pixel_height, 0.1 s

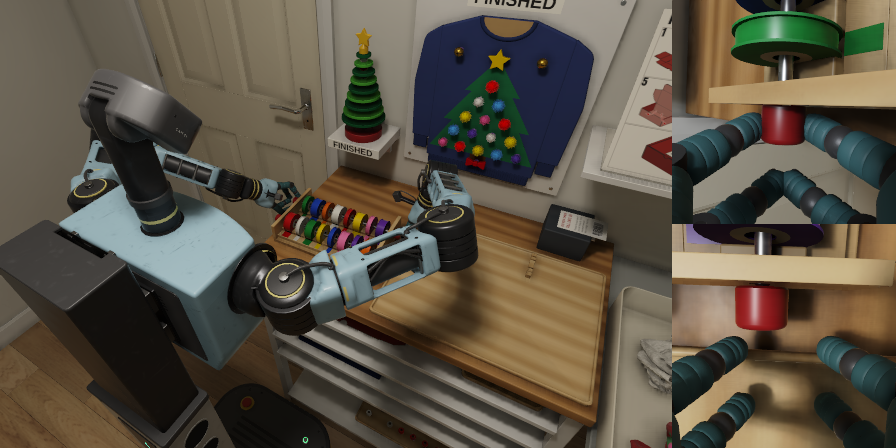R 182 766 797, -18 98 9, 45 0 89, 37, tips 19 -27 131, 19 26 131, -19 26 131, -19 -25 131. L -168 763 979, 65 62 44, -30 74 -60, 17, tips 19 16 130, 19 -17 131, -19 -5 130, -19 5 130. Base. Camera 802, -3 66 75, 100 4 0

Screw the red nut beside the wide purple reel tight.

R412237041502500504506t500498500i500504500m500504500r500497500 L291199040500500500485t500476489i499540472m500535472r500465472 B500500500
